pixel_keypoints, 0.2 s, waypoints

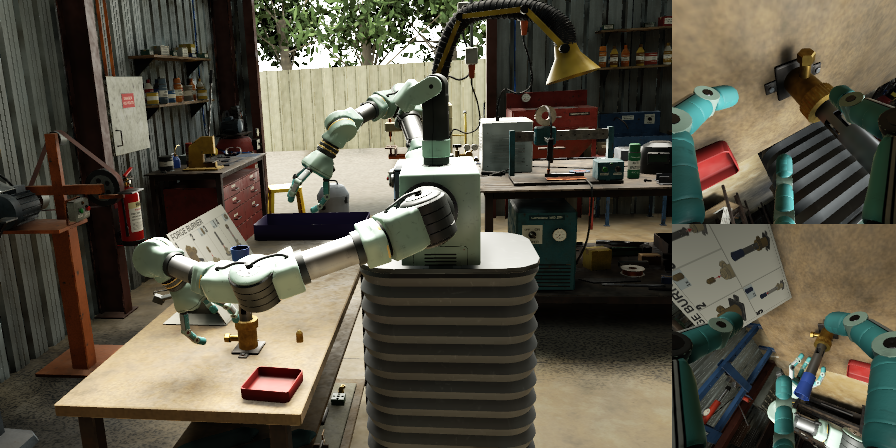R -105 -69 1787, -50 86 11, 51 39 -76, 81, tips 0 -49 147, 42 24 147, -42 24 147. L -287 234 1505, 46 69 56, -30 -47 83, 90, tips 0 53 147, 46 -27 147, -46 -26 147. Base. Camera 653, -5 -97 -22

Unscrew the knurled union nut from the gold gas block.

R482409503452453505471474501t500500500i500500500m500500500 L350597503376623505384666501t500500500i500500500m500499500 B501499500
